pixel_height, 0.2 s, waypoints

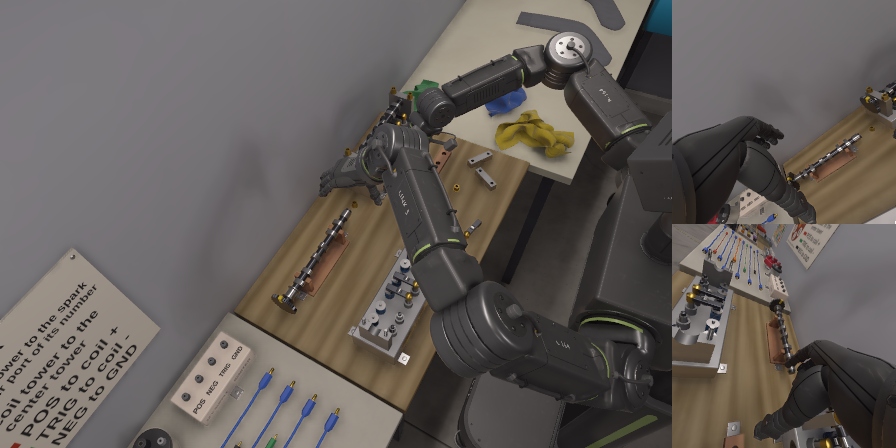R 65 941 733, 4 100 -8, -91 0 -41, 53, tips 13 -5 104, 13 84 105, 6 37 62, -8 34 55, -18 32 50. L -41 734 555, 0 100 0, 89 0 -46, 81, tips 13 10 103, 18 -89 104, 3 -90 105, -11 -90 102, -24 -88 86. Base. Camera 1108, -8 83 55, 99 10 0

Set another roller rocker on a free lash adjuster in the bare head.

R401175126504472502501t500500500m500500499r500500500l500500499 L352192374 B500500500
